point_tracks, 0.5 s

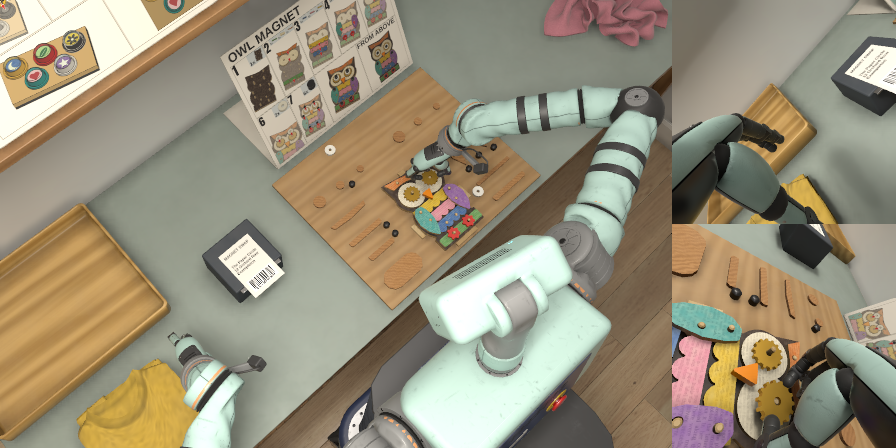R 197 -100 1552, 11 42 90, -99 13 6, 21, tips 13 13 91, 14 56 92, 6 37 56. L -236 236 1238, -1 38 93, 67 69 -27, 81, tips 13 10 103, 18 -89 104, 3 -90 105. Base. Camera 1431, 2 -38 -93
0: (426.5, 148.2, 1.444)
1: (435.6, 175.5, 1.550)
2: (416.8, 178.0, 1.553)
3: (0.013, 0.013, 0.091)
4: (0.014, 0.056, 0.092)
5: (0.006, 0.037, 0.056)
10: (186.2, 344.3, 1.127)
11: (216.9, 381.6, 1.225)
12: (180.7, 338.5, 1.252)
13: (0.013, 0.010, 0.103)
14: (0.018, -0.089, 0.104)
15: (0.003, -0.090, 0.105)
base: (0.000, 0.000, 0.000)

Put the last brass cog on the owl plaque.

0: (425.8, 150.1, 1.453)
1: (435.0, 177.0, 1.560)
2: (416.1, 179.5, 1.562)
3: (0.013, 0.012, 0.091)
10: (186.2, 344.2, 1.127)
11: (216.9, 381.5, 1.225)
12: (180.7, 338.3, 1.252)
